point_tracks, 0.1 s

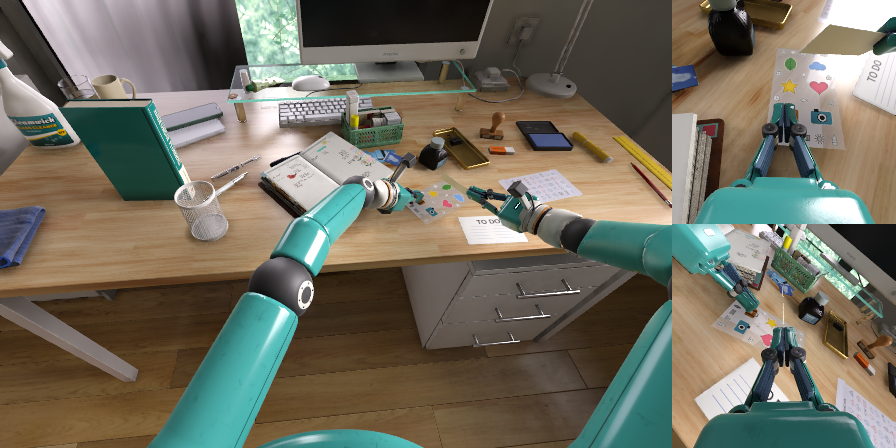R 327 -72 751, -55 -42 72, 62 -79 2, 0. L 209 -73 830, 71 -3 70, 56 63 -54, 0. Camera 603, 0 -65 -76
0: (523.2, 212.8, 0.665)
1: (470.9, 196.0, 0.751)
2: (476.0, 189.4, 0.752)
10: (388.0, 193.7, 0.746)
11: (417.9, 197.4, 0.825)
12: (412.5, 193.0, 0.836)

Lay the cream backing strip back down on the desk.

0: (528.3, 224.2, 0.655)
1: (475.1, 204.1, 0.739)
2: (480.2, 196.9, 0.737)
10: (388.1, 193.6, 0.746)
11: (418.0, 197.5, 0.825)
12: (412.4, 192.9, 0.836)
